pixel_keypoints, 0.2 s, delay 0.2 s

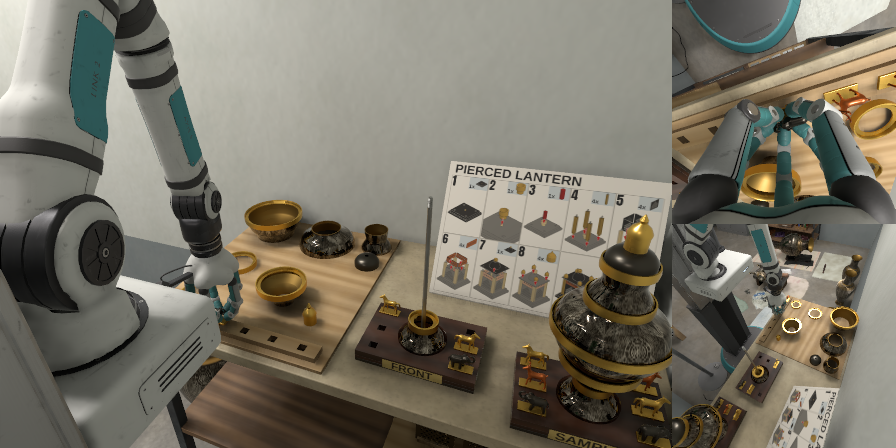R -236 180 920, 5 88 48, 12 -48 87, 15, tips 0 -14 145, 17 -7 147, 10 16 147, -8 11 145, -16 -5 147. Base. Camera 641, -5 -88 -48

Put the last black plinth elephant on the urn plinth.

R371540485380622488384608483t500499500i494503498m497494497r500500500l504502498 B500500500
